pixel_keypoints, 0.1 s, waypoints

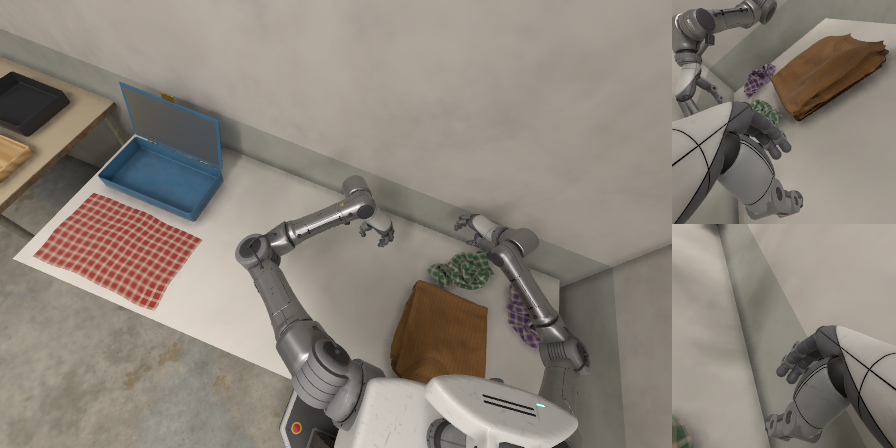R 476 40 1193, -13 34 93, -45 -86 25, 48, tips 13 18 134, 25 83 135, 7 83 135, -11 83 132. L 127 51 1123, -13 47 87, -92 -39 7, 49, tips 13 -18 134, 25 -83 135, 7 -84 135, -11 -84 131. Base. Camera 1982, 14 -47 -87

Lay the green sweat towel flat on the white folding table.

R666519528651543527643524525t500501500i500500500m500499500r500500500 L544496501527516500542525501t500500500i500500500m500500500r500500500 B500500500
